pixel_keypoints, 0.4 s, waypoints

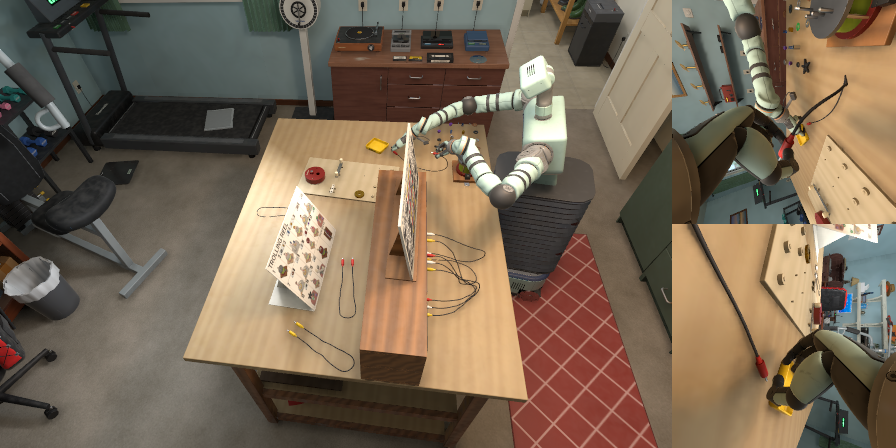R 320 -403 2143, -27 19 94, -82 47 -33, 10, tips 14 24 90, 14 55 92, 5 37 63. L 450 -317 1820, -64 37 68, -23 74 -63, 2, tips 14 -28 91, 15 -48 92, 6 -38 53. Base. Camera 1413, -6 -65 -76

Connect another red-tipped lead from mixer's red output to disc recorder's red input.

R567382513559392512555395512t501500500i500500500m500500500 L619375500597396502597394498t500495498i501505498m500500500 B500500500
